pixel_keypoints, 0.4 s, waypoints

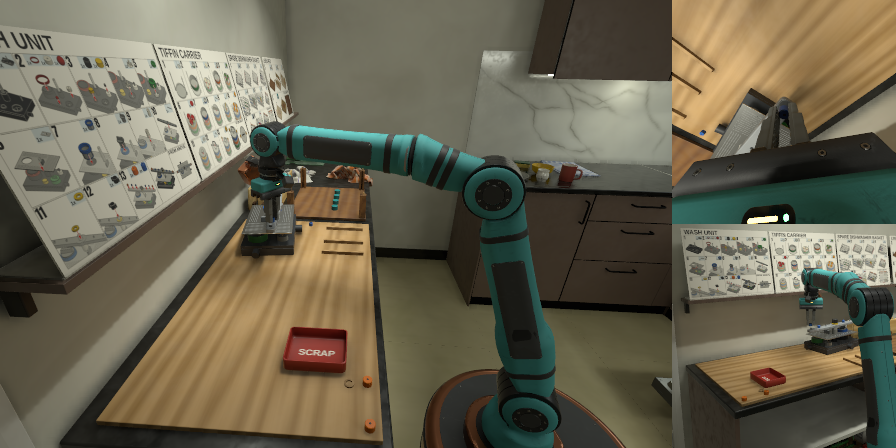R -185 -21 989, -6 89 44, -60 32 -74, 14. Camera 579, 2 -91 -42

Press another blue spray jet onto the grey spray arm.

R435408595441462582433465595
